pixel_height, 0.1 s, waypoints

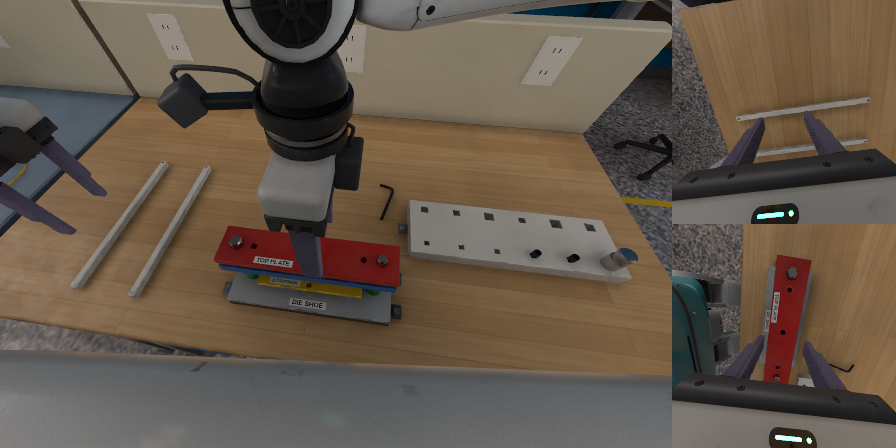R -23 297 173, 0 100 0, 14 0 99, 73. L -449 361 276, 0 100 0, 14 0 99, 73. Camera 449, 0 83 56, 100 0 0

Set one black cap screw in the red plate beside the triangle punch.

R336235158500500500460 L079207088500500499500
